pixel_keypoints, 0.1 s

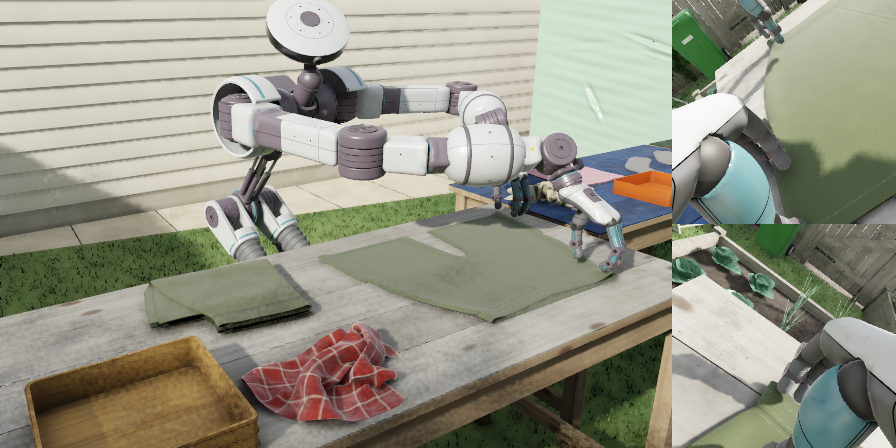R 593 73 1381, 2 95 33, 57 26 -78, 55, tips 21 20 153, 30 96 155, 5 96 154. L 500 -51 1750, 2 94 33, -45 -29 84, 55, tips 21 -20 153, 30 -96 154, 6 -96 155. Base. Camera 1383, -2 -94 -33

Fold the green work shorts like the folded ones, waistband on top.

R761475502739542504770557499t500500500i500500500m500500500 L672416501660471501678481501t500500500i500500500m500501499
